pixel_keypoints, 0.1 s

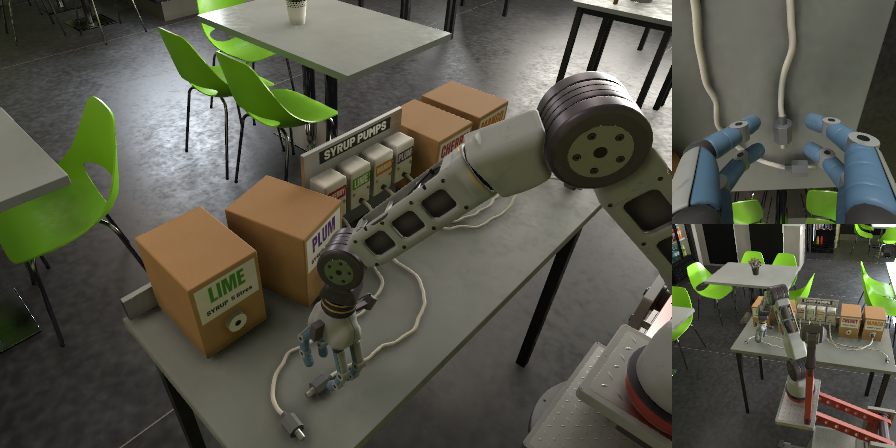R -14 263 907, -12 83 54, 66 47 -58, 48, tips 18 -33 146, 18 31 146, -18 31 146, -18 -32 146. Camera 836, -1 -77 -64

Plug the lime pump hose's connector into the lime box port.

R498655517480707514502740519t500504501i500497501m500497501r500503501
